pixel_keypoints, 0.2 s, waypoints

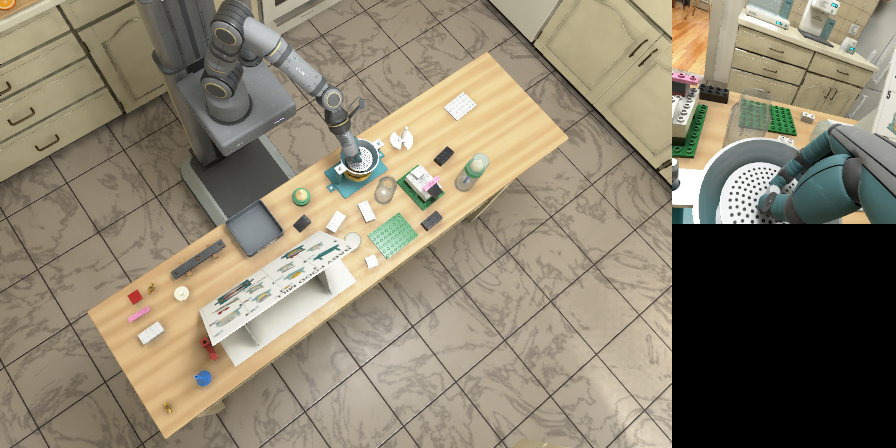R 69 -202 1544, 33 26 91, 13 94 -31, 1, tips 15 30 105, 14 50 106, 5 38 53. Base. Camera 1500, 7 -32 -95

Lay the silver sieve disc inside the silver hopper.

R509374502521397500522402502t501510497i501491496m500500500 B500500500
